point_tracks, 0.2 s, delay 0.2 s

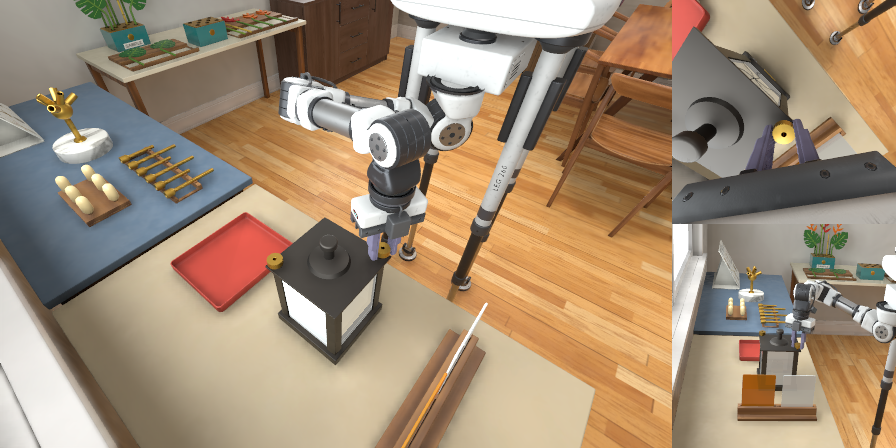R 84 46 588, 1 70 71, 94 -24 23, 26. Base. Camera 662, -1 -70 -71
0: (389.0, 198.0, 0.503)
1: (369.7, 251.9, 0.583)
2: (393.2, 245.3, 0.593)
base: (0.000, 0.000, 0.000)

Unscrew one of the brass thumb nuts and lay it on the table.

0: (378.0, 150.0, 0.492)
1: (362.5, 212.4, 0.569)
2: (374.0, 214.0, 0.567)
